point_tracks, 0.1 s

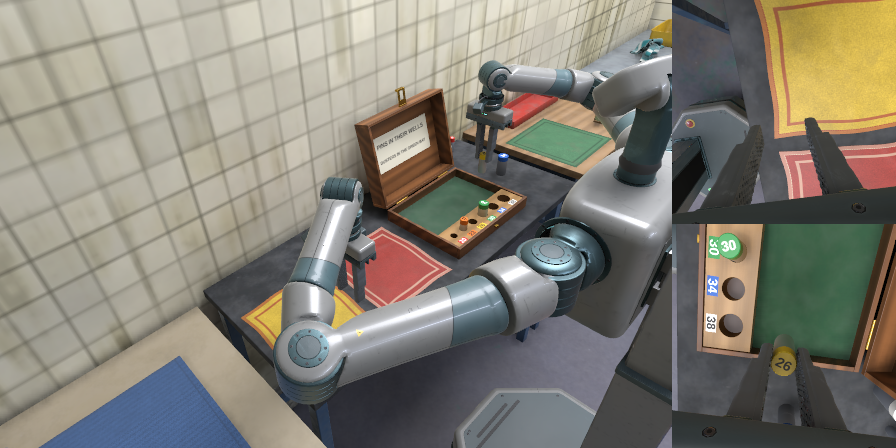R 466 -214 1482, 8 78 62, -66 -42 62, 25. L 34 149 1069, 9 79 61, -67 -41 62, 46. Base. Camera 933, -8 -79 -61
0: (487.4, 120.1, 1.408)
1: (489.0, 157.4, 1.467)
2: (476.6, 152.7, 1.496)
10: (346.2, 248.8, 0.995)
11: (340.3, 281.6, 1.089)
12: (360.2, 295.9, 1.048)
base: (0.000, 0.000, 0.000)

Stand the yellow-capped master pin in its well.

0: (484.8, 130.8, 1.356)
1: (485.2, 168.6, 1.418)
2: (475.3, 164.7, 1.440)
10: (346.3, 248.9, 0.995)
11: (340.3, 281.7, 1.089)
12: (360.2, 296.1, 1.048)
